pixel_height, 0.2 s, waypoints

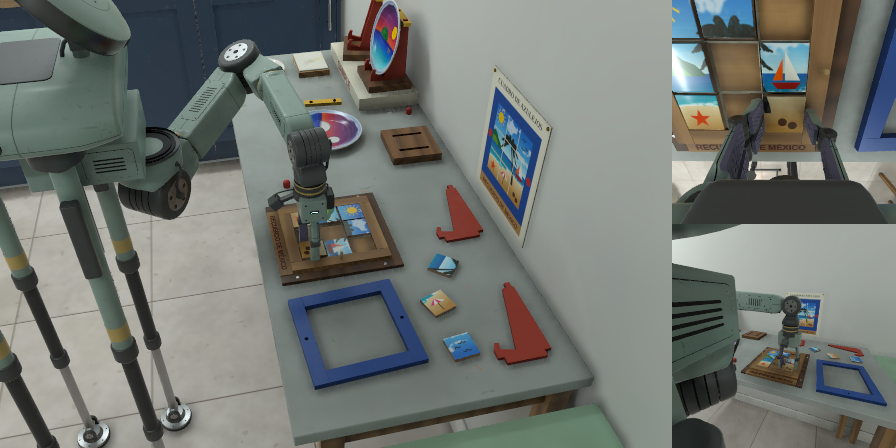R -55 920 1028, 0 100 0, 22 0 -98, 51. Base. Camera 959, 0 64 77, 100 0 0

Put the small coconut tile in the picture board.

R311243038500500500512 B500500500
